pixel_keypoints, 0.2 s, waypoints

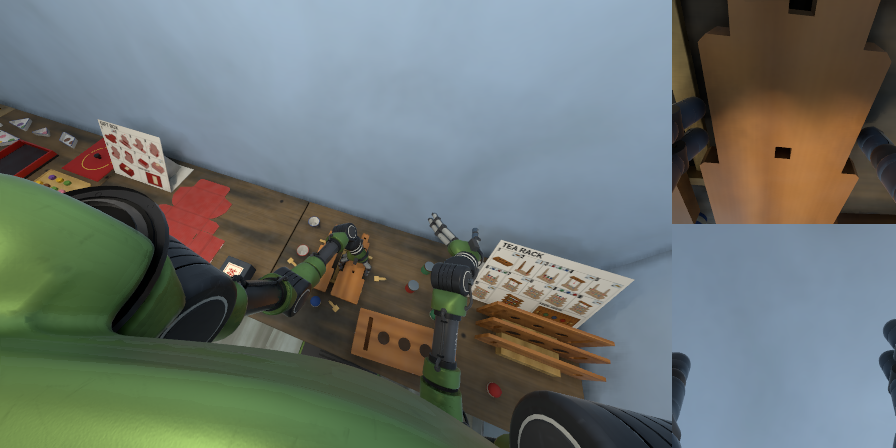R 380 5 719, 13 -67 73, -96 -27 -7, 126, tips 0 -75 146, 12 74 147, -12 74 147. L 82 205 1019, -8 66 75, 94 31 -17, 103, tips 0 60 145, 12 -60 147, -12 -60 147. Base. Camera 1770, 0 -51 -86

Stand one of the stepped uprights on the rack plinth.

R627543500637510500596491500t500500500i500500500m500500500 L521544500529572501505560499t500495500i500504500m500504500 B500500500
